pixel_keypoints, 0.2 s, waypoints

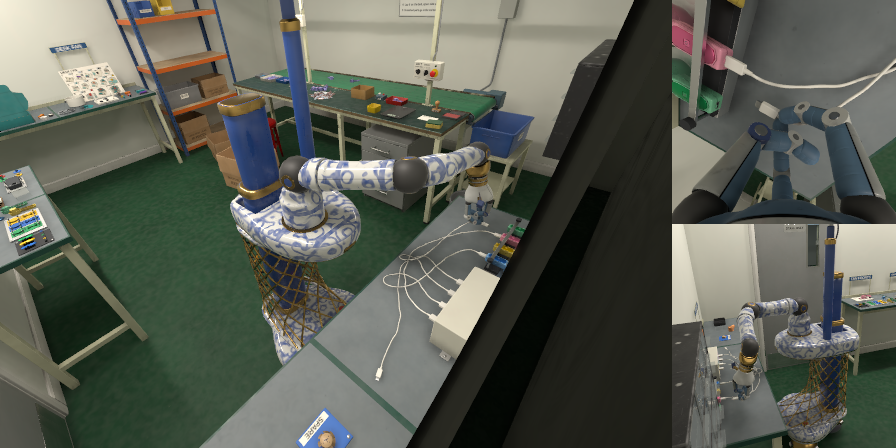R 509 -6 1072, 24 87 44, -64 -20 74, 12, tips 0 29 103, 7 -2 136, -7 -1 135. Base. Camera 759, -7 -77 -63

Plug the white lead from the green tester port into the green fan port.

R648449506656495505643493511t500500500i486500492m514497491 B500500500
